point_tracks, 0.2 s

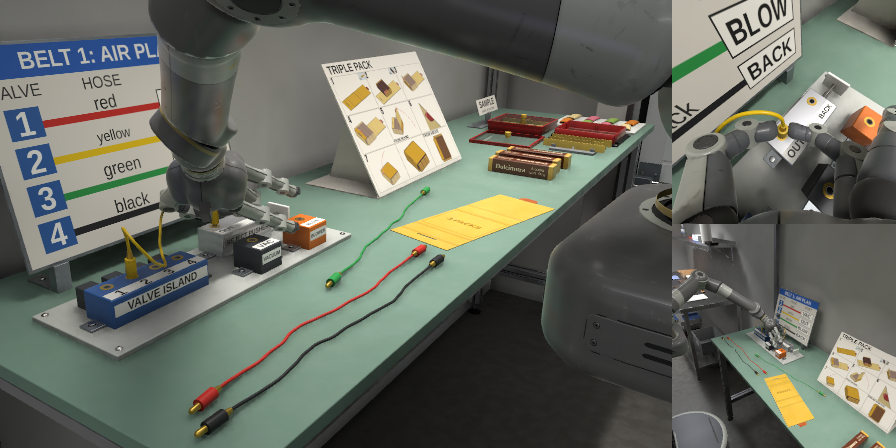R -194 -19 1046, -8 37 93, 100 -2 9, 10, tips 0 -19 158, 30 124 157, 0 14 160, -30 121 160. Camera 406, 1 -94 -34
0: (206.8, 179.5, 0.935)
1: (205.3, 211.5, 1.045)
2: (224.0, 211.2, 1.048)
3: (0.000, -0.019, 0.158)
4: (0.030, 0.124, 0.157)
5: (0.000, 0.014, 0.160)
6: (-0.030, 0.121, 0.160)

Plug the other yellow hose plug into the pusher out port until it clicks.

0: (206.8, 179.6, 0.935)
1: (208.4, 211.6, 1.045)
2: (220.9, 211.4, 1.047)
3: (0.000, 0.001, 0.146)
4: (0.030, 0.117, 0.163)
5: (0.000, -0.015, 0.139)
6: (-0.030, 0.116, 0.165)
